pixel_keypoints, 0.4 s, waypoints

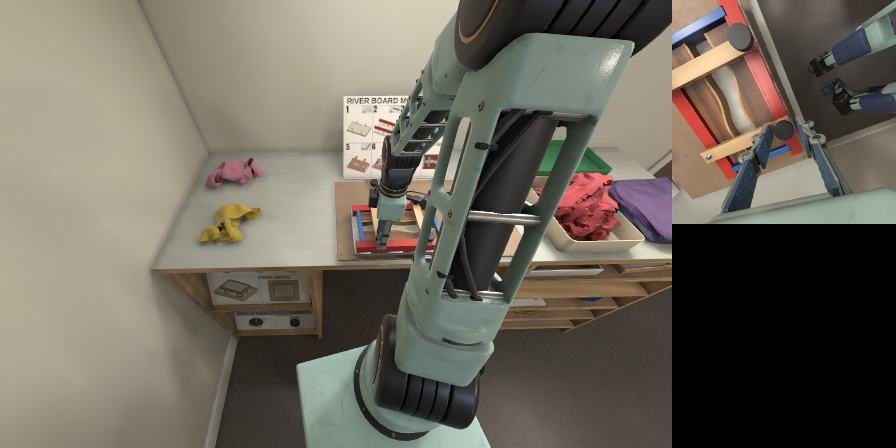R 131 34 716, 0 63 77, -11 77 -63, 43. Base. Camera 670, 0 -64 -77

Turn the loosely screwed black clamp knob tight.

R551473500546509488543523512 B500500500
